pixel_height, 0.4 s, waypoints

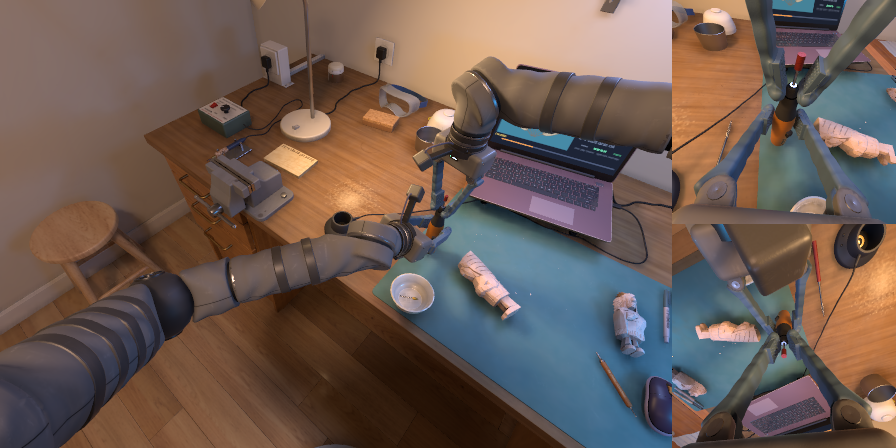R 222 510 478, 0 100 0, -61 0 79, 12. L 221 577 477, 66 49 57, 65 0 -76, 31. Camera 663, 0 76 65, 100 0 0

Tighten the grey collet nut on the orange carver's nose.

R442206152500555500489 L434228083499500500470
